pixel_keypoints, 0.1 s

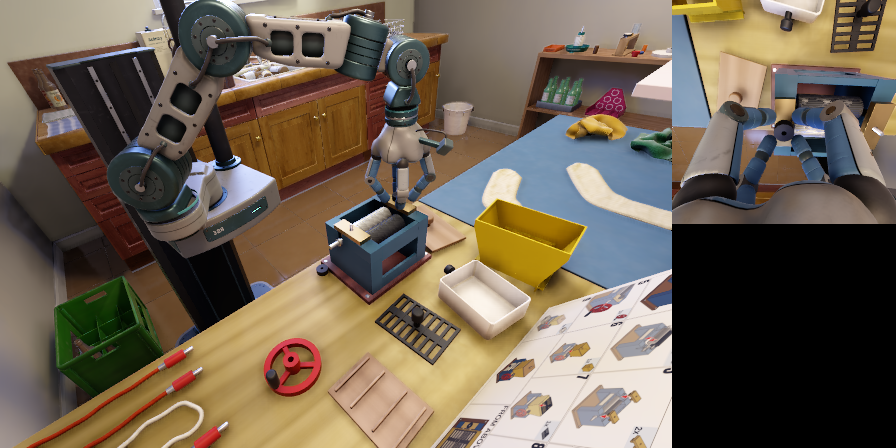R 135 -63 676, 10 79 60, -99 4 11, 36, tips 0 -27 157, 28 0 157, 0 28 157, -28 0 157. Base. Camera 524, -10 -80 -60

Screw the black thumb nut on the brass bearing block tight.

R563376500573454500550456500t500504500i496500500m500495500r505500500
